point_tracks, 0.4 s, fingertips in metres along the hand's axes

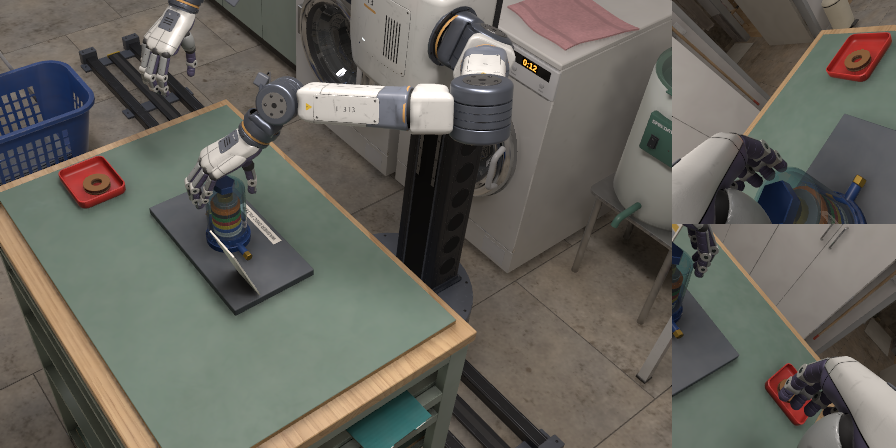R -314 -284 1582, -3 72 69, -56 57 -61, 66, tips 15 6 124, 21 87 125, 4 88 126, -12 88 122, -28 90 109. L -199 -60 1438, -3 71 70, 98 -12 17, 81, tips 15 1 124, 21 -95 126, 3 -95 125, -13 -94 122, -27 -92 108. Base. Camera 2024, 3 -72 -70
0: (168.8, 24.9, 1.499)
1: (190.4, 69.2, 1.608)
2: (160.8, 89.1, 1.556)
3 thumb: (0.015, 0.006, 0.124)
4 index: (0.021, 0.087, 0.125)
5 middle: (0.004, 0.088, 0.126)
6 ring: (-0.012, 0.088, 0.122)
7 little: (-0.028, 0.090, 0.109)
10: (219.1, 136.8, 1.354)
11: (251.9, 186.3, 1.446)
12: (195.7, 192.8, 1.430)
13 thumb: (0.015, 0.001, 0.124)
14 index: (0.021, -0.095, 0.126)
15 middle: (0.003, -0.095, 0.125)
16 ring: (-0.013, -0.094, 0.122)
17 little: (-0.027, -0.092, 0.108)
base: (0.000, 0.000, 0.000)

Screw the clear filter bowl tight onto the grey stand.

0: (168.5, 25.0, 1.499)
1: (190.1, 69.4, 1.608)
2: (160.5, 89.2, 1.556)
4 index: (0.021, 0.088, 0.125)
5 middle: (0.004, 0.088, 0.125)
6 ring: (-0.012, 0.087, 0.122)
7 little: (-0.027, 0.089, 0.109)
10: (218.0, 137.0, 1.354)
11: (239.7, 174.5, 1.469)
12: (204.7, 205.7, 1.407)
13 thumb: (0.015, 0.002, 0.124)
16 ring: (-0.013, -0.095, 0.122)
17 little: (-0.028, -0.096, 0.106)
